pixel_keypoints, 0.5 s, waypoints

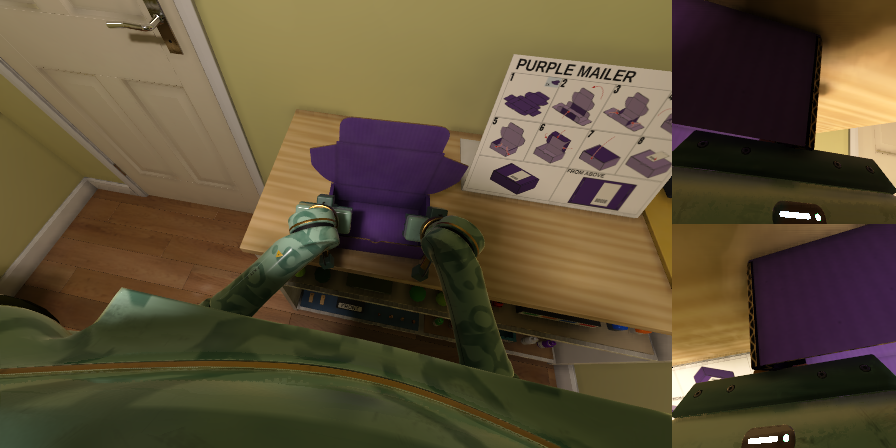R 204 -6 626, 10 -19 98, -99 -14 7, 9. L -13 -38 640, 11 -24 96, -99 -13 8, 10. Base. Camera 572, 0 -48 -88

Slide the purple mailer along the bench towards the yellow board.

R599511504589495504581494503 L485492503488473502499475502 B500500500
